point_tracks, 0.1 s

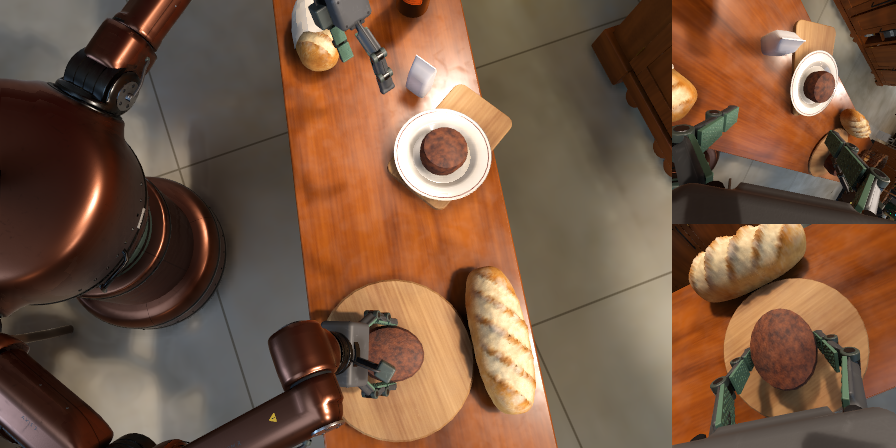R 92 232 896, 53 21 82, -4 97 -23, 98. L 57 -279 930, 34 58 74, 46 59 -67, 138. Camera 999, 0 -23 -97
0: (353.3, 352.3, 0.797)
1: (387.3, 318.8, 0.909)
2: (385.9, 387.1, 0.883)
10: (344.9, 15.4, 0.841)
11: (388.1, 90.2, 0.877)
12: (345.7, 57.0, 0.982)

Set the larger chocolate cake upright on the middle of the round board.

0: (362.3, 358.5, 0.805)
1: (395.4, 325.0, 0.916)
2: (394.3, 392.0, 0.890)
10: (344.6, 15.3, 0.840)
11: (387.8, 90.2, 0.877)
12: (345.5, 56.8, 0.982)
